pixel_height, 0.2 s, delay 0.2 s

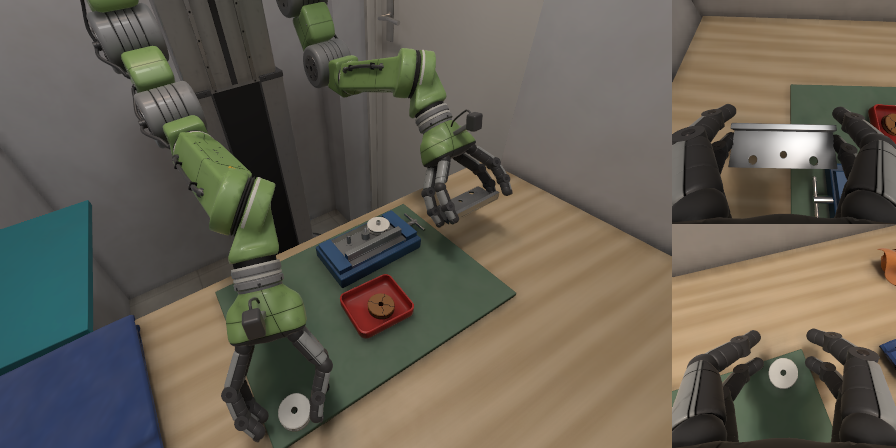R -98 424 150, 16 71 -69, -97 0 -22, 51, tips 18 -33 147, 18 33 147, -18 34 147, -18 -34 147. L 206 387 465, 35 71 -61, -87 0 -50, 108, tips 18 62 147, 18 -62 147, -18 -64 146, -18 64 146. Base. Camera 494, -6 66 75, 100 9 0

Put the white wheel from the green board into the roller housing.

R287409067500501500501t500500500i500500500m500500500r500500500 L472203107t500500500i500500500m500544500r500456500 B500500500
